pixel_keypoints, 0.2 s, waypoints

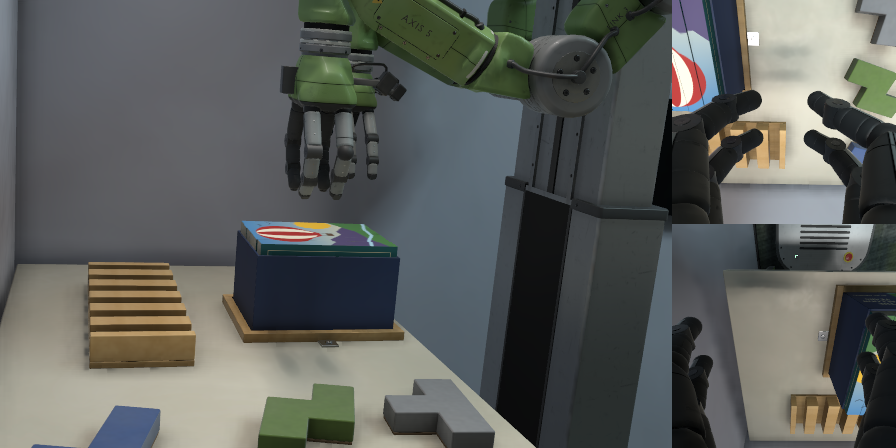R 16 -98 1377, -9 98 19, 32 21 -93, 126, tips 18 -74 147, 18 74 147, -18 74 147, -18 -74 147. L -25 -49 1000, -8 98 20, 27 21 -94, 36, tips 19 26 146, 18 -26 146, -18 -26 146, -18 26 146. Camera 372, 9 -98 -19

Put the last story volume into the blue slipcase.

R515299500 L486286499484444498473433498t500499499i500500500m500500500r500500500
